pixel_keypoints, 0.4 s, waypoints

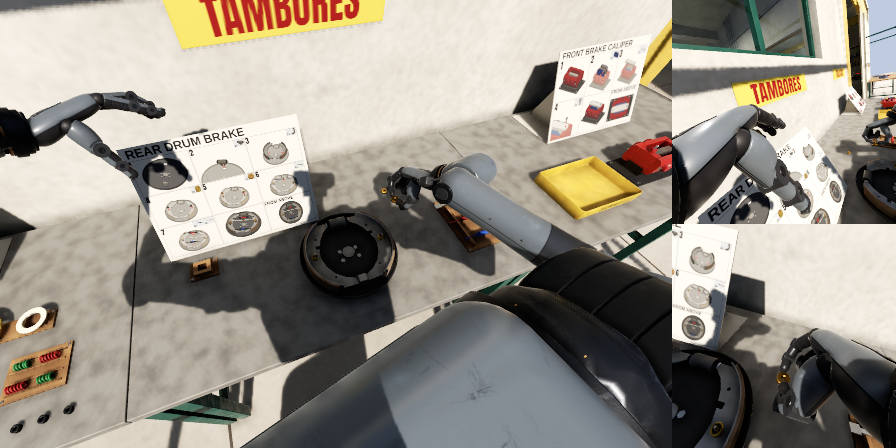R 156 -65 755, -40 62 68, -24 -79 57, 6, tips 17 29 108, 25 59 109, 6 44 66, -13 42 58. L -338 -144 496, 59 29 75, -26 95 -16, 96, tips 17 13 122, 29 -106 123, 6 -107 125, -18 -107 121. Camera 683, 0 -59 -81

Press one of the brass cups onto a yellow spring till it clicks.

R572436450550497448545489441t501503499i500496498m500500500r500500500 L215312500t500500500i500500500
